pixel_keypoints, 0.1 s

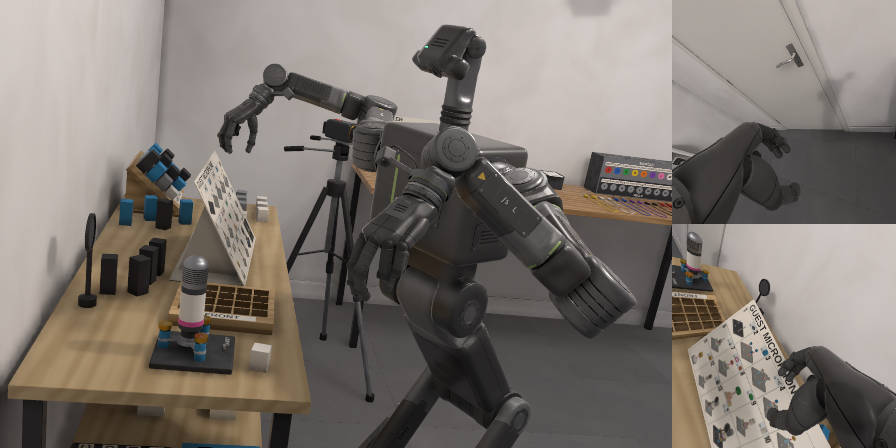R -270 -210 1980, -14 95 27, -78 6 -62, 47, tips 15 15 124, 24 78 125, 6 78 125, -10 40 66, -21 39 60. L 56 90 1037, -15 95 27, 67 -11 73, 45, tips 15 -17 124, 24 -76 125, 6 -77 125, -10 -40 66, -21 -39 59. Base. Camera 690, 14 -95 -27

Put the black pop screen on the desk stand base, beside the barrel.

R407321500411386499393385501t500500500i500500500m500500500r500500500l500500500 L551473500552585501522597498t500500500i500500500m500499500r500500499l501500500 B494483463
